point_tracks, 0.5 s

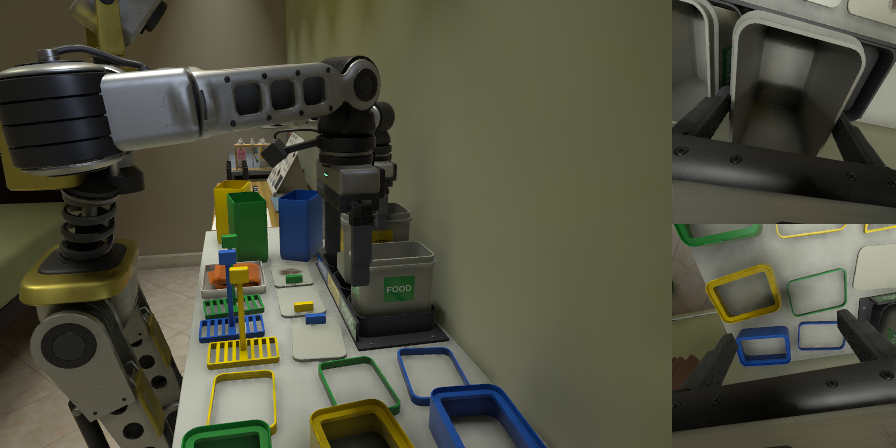R 11 43 602, 0 96 27, -26 -26 93, 110. L 81 -19 1041, 0 96 27, -21 -27 94, 105. Base. Camera 457, 0 -96 -27
0: (344.8, 161.5, 0.569)
1: (360.3, 275.9, 0.542)
2: (330.9, 241.4, 0.662)
10: (373.7, 159.1, 1.008)
11: (364.5, 207.5, 1.099)
12: (380.8, 222.1, 0.982)
base: (0.000, 0.000, 0.000)

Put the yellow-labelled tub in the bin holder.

0: (344.4, 161.2, 0.569)
1: (360.0, 275.7, 0.541)
2: (330.6, 241.2, 0.662)
10: (372.8, 164.1, 1.012)
11: (364.1, 212.5, 1.098)
12: (379.4, 226.2, 0.990)
